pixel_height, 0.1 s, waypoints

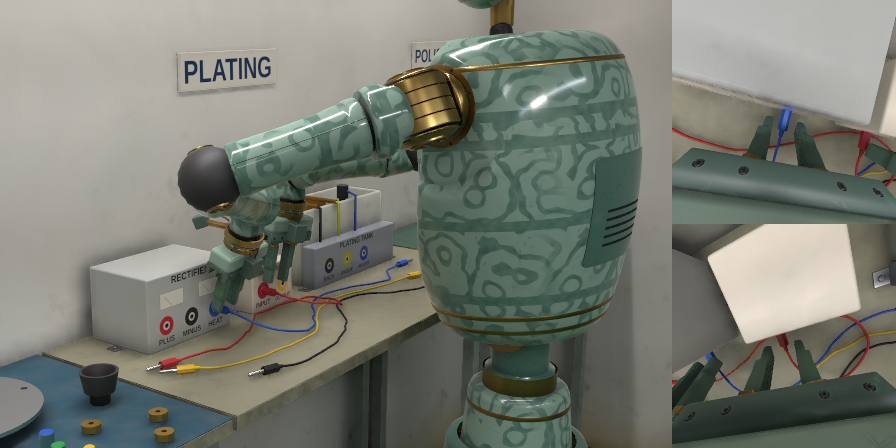R -112 501 1745, -17 99 -1, 65 12 75, 30. L -196 516 1630, -28 92 27, 54 -8 84, 31. Base. Camera 578, 0 22 97, 100 -1 0

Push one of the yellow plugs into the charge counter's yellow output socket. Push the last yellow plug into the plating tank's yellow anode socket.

R326251105512567502500 L218288101497467502500 B501500500
